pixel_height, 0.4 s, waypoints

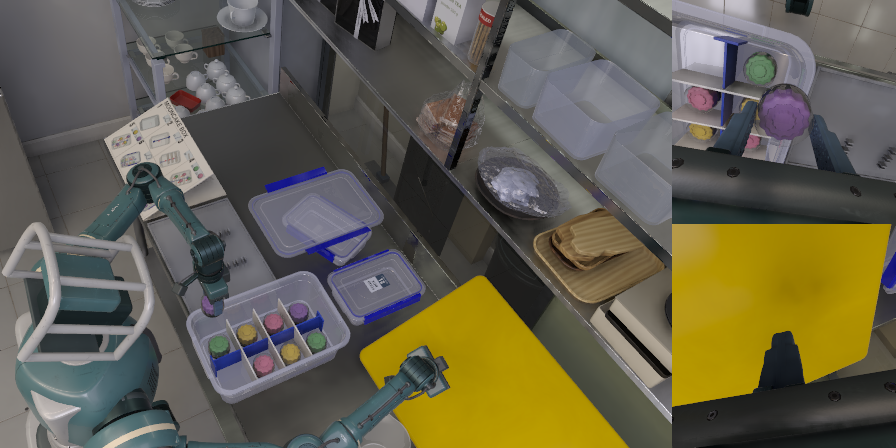R 404 1355 711, 45 76 46, -48 -22 85, 0. L -162 1330 854, 1 100 1, -50 0 86, 56. Base. Camera 1508, 9 76 65, 99 -11 0

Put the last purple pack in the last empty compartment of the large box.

R436369152 L232352148499501500492 B500500500
